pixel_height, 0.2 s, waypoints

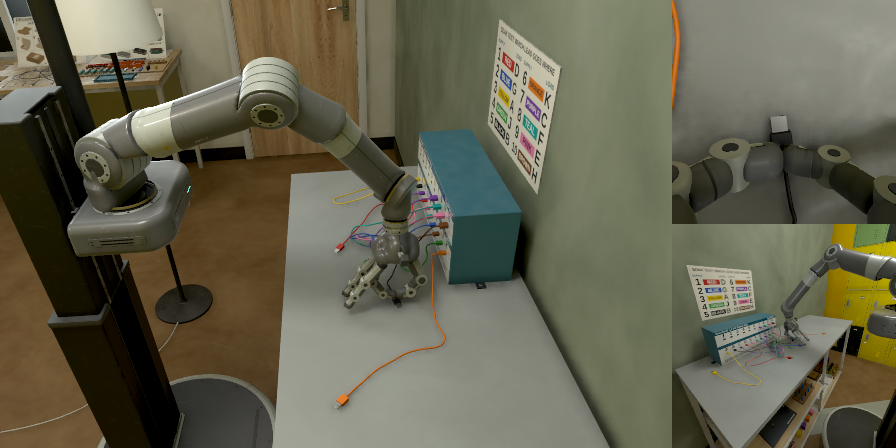R 100 878 981, -1 97 -24, -100 -3 -7, 0, tips 0 -12 158, 30 118 163, 0 7 160, -30 118 163. Base. Camera 893, -3 55 83, 100 5 0

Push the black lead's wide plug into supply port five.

R396298012500512500501t500502499i500495503m500496498r500495503 B500500500
